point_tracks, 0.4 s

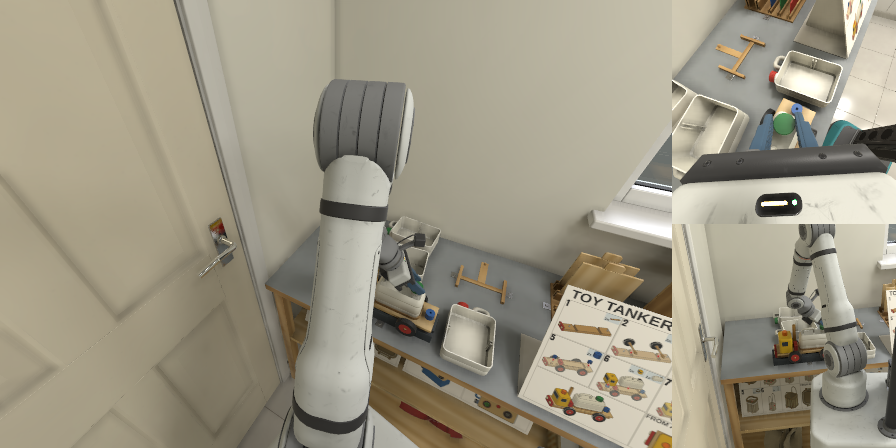R 216 160 765, 64 59 49, 1 63 -78, 30. Base. Head -51 39. Camera 1534, 0 -78 -63
0: (391.9, 259.3, 0.707)
1: (414.6, 276.2, 0.785)
2: (419.0, 291.2, 0.745)
base: (0.000, 0.000, 0.000)
head: (-0.888, 0.680)

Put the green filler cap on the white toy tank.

0: (391.6, 261.1, 0.712)
1: (414.6, 279.3, 0.786)
2: (418.1, 291.4, 0.754)
